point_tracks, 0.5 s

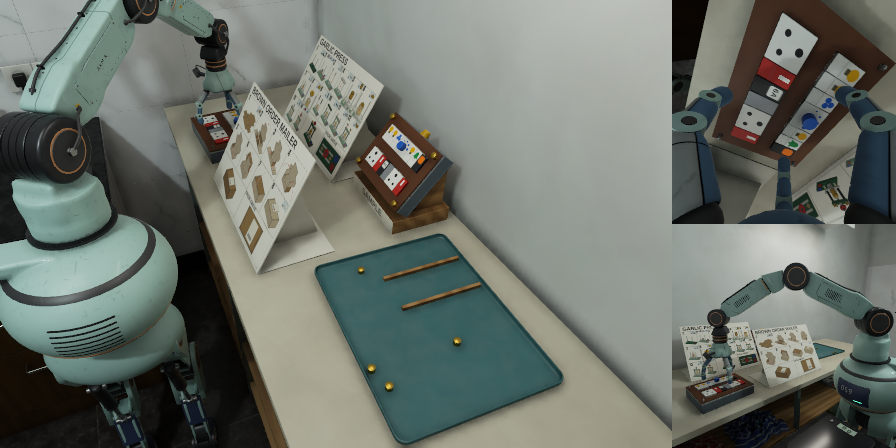R -346 -336 1501, -1 77 64, 90 -28 34, 125, tips 0 -70 147, 61 35 147, -61 35 147. Base. Camera 792, 0 -77 -64
0: (217.1, 76.7, 1.424)
1: (199.4, 118.8, 1.476)
2: (245.4, 109.4, 1.526)
3: (0.000, -0.070, 0.147)
4: (0.061, 0.035, 0.147)
5: (-0.061, 0.035, 0.147)
base: (0.000, 0.000, 0.000)

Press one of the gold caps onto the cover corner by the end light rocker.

0: (258.8, 66.8, 1.380)
1: (243.9, 108.5, 1.443)
2: (280.9, 103.2, 1.471)
3: (0.000, -0.058, 0.147)
4: (0.044, 0.025, 0.147)
5: (-0.043, 0.025, 0.147)
